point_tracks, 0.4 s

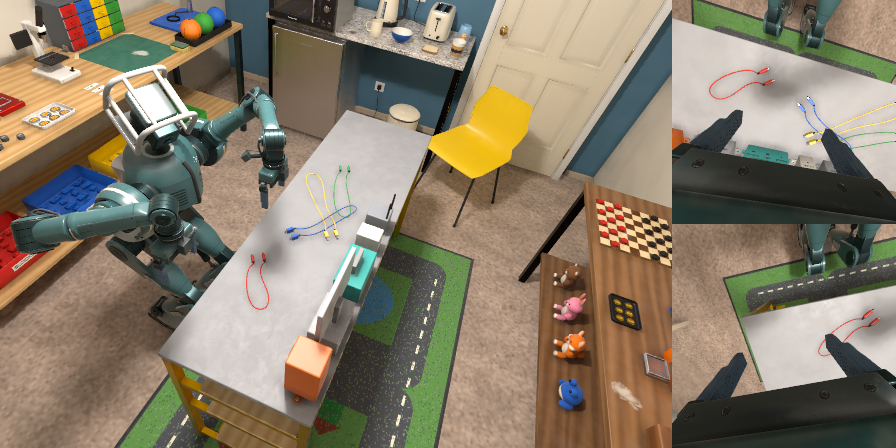R -426 110 1081, -11 69 72, 34 -65 68, 110. L -203 -99 1289, -11 69 72, 34 -65 68, 110. Base. Camera 1160, 11 -69 -72
0: (170.1, 234.0, 0.995)
1: (163.3, 281.4, 1.037)
2: (192.4, 246.8, 1.125)
10: (272.5, 163.1, 1.203)
11: (281.2, 180.8, 1.333)
12: (263.3, 204.9, 1.245)
base: (0.000, 0.000, 0.000)

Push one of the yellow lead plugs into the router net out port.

0: (170.0, 233.8, 0.995)
1: (163.2, 281.2, 1.037)
2: (192.3, 246.7, 1.125)
10: (272.4, 162.9, 1.203)
11: (281.1, 180.7, 1.333)
12: (263.2, 204.7, 1.245)
base: (0.044, -0.041, -0.026)
